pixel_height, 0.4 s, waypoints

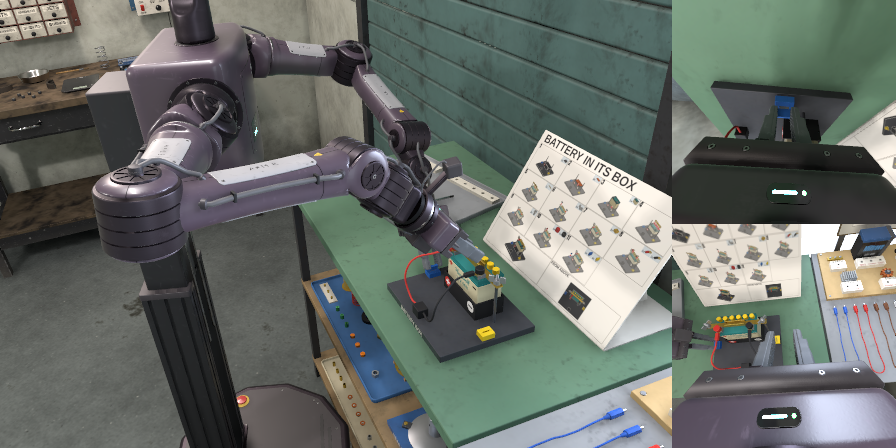R 175 547 779, 67 71 22, 32 0 -95, 26. L 153 765 1046, 15 90 -42, 94 0 33, 18. Base. Camera 814, -4 52 85, 100 8 0

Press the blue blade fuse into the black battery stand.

R469248266 L431261049501500500511 B500500500
